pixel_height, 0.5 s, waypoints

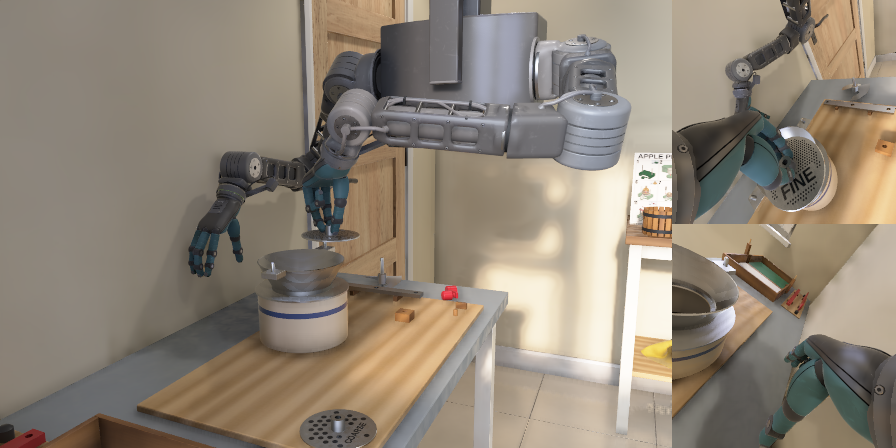R -248 318 1203, 0 100 0, -45 0 -89, 96, tips 15 -12 123, 21 106 124, 4 106 125, -13 107 122. L -15 209 1042, 1 100 1, 54 0 -84, 11, tips 15 -33 124, 24 -60 125, 6 -59 124, -10 -42 56. Base. Camera 449, 0 19 98, 100 2 0

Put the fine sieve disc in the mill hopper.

R222263131 L301257172500499501489t502486496i499510497m500504498r500501501
